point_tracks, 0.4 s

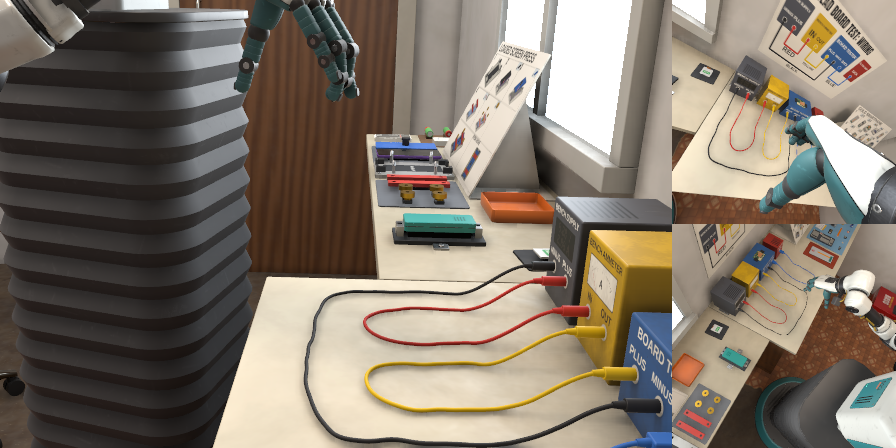R -42 -144 710, -2 95 31, 96 11 -28, 95, tips 15 -12 123, 19 106 124, 4 91 125, -13 98 123, -28 102 104. Base. Camera 1144, 2 -95 -31
0: (294.4, -42.1, 0.672)
1: (243.0, 80.2, 0.726)
2: (348.4, 86.0, 0.694)
3: (0.015, -0.012, 0.123)
4: (0.019, 0.106, 0.124)
5: (0.004, 0.091, 0.125)
6: (-0.013, 0.098, 0.123)
7: (-0.028, 0.102, 0.104)
base: (0.000, 0.000, 0.000)

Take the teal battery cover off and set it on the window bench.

0: (294.4, -42.4, 0.672)
1: (253.4, 80.4, 0.722)
2: (336.9, 85.1, 0.697)
4: (0.016, 0.106, 0.124)
5: (0.006, 0.043, 0.074)
6: (-0.009, 0.040, 0.067)
7: (-0.021, 0.038, 0.061)
